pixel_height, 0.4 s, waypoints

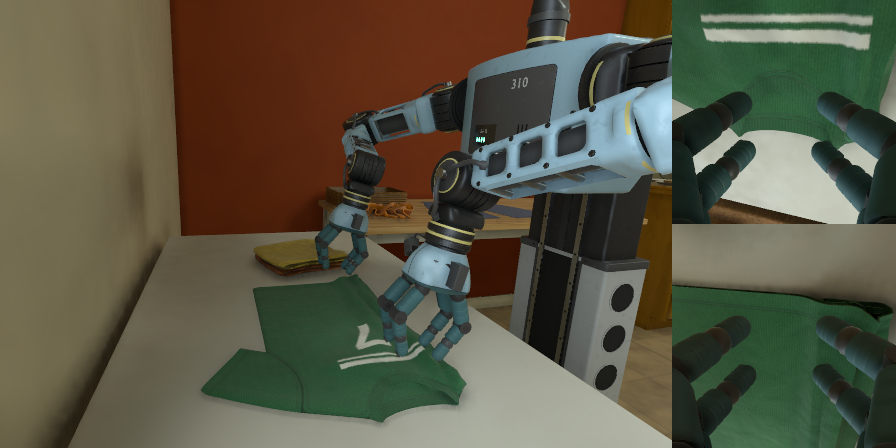R 10 265 816, -26 96 -8, 92 27 28, 40, tips 19 -28 131, 19 28 131, -19 28 131, -19 -28 131. L 115 258 468, -24 97 -7, 93 25 28, 40, tips 19 28 131, 19 -28 131, -19 -28 131, -19 27 131. Base. Camera 325, 1 21 98, 100 -4 0

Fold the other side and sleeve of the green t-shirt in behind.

R289270049509500471499t500500500i500500500m500500500r500500500 L340362048509499474501t500500500i500500500m500500500r500500500 B500500500
